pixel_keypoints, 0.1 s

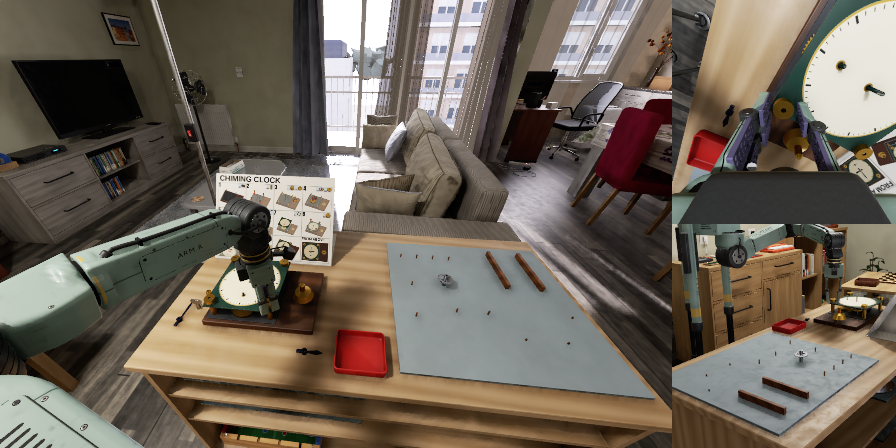R -174 191 629, 1 83 56, -44 -50 75, 33. Base. Camera 605, 0 -83 -56

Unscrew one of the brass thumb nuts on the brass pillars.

R422559502427625497433599504 B500500500
